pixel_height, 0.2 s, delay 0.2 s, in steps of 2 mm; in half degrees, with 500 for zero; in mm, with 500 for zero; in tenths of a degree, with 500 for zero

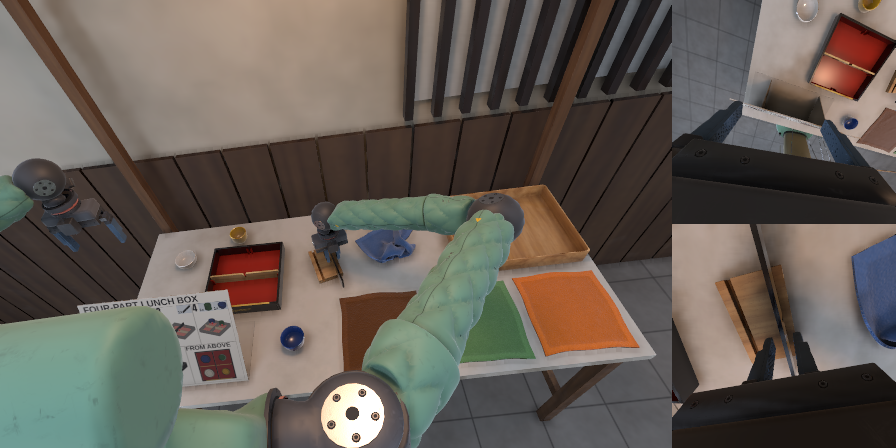R -117 1018 766, 0 100 -1, 94 0 33, 26. L -675 648 582, 0 100 0, 99 0 16, 110. Base. Camera 1878, -8 74 67, 99 10 0

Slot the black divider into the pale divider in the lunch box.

R332259420 L097240615500500500500 B500500500
